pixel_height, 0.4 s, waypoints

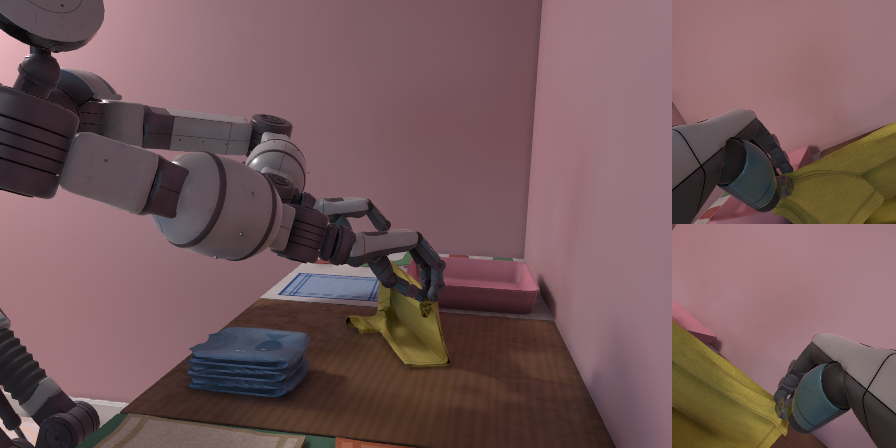R 160 277 1129, 58 80 13, 78 -59 18, 0, tips 22 54 151, 30 66 153, 6 68 154. L 95 253 1391, 58 81 13, -79 59 -18, 0, tips 22 -52 151, 30 -71 154, 6 -70 153. Base. Camera 401, 0 14 99, 100 -3 0

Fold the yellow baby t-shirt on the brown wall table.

R410297115500500503500t502516493i499488495m500495497 L365255138500499503501t502484494i500513495m501504499 B500500500
